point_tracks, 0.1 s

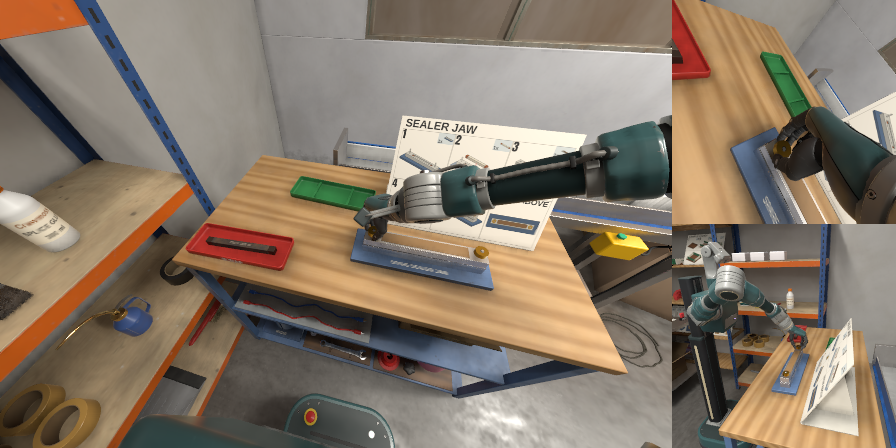R 93 18 566, -1 66 75, -34 -71 62, 20, tips 16 31 124, 21 65 125, 3 67 125, -13 60 121, -28 62 109. Base. Camera 520, 0 -66 -75
0: (379.7, 194.3, 0.476)
1: (375.6, 236.2, 0.554)
2: (368.6, 224.6, 0.578)
3: (0.016, 0.031, 0.124)
4: (0.021, 0.065, 0.125)
5: (0.003, 0.067, 0.125)
6: (-0.013, 0.060, 0.121)
7: (-0.028, 0.062, 0.109)
base: (0.000, 0.000, 0.000)

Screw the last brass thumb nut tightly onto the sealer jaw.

0: (379.2, 194.1, 0.477)
1: (372.5, 234.0, 0.559)
2: (371.7, 226.2, 0.575)
3: (0.020, 0.049, 0.117)
4: (0.021, 0.052, 0.122)
5: (0.004, 0.058, 0.122)
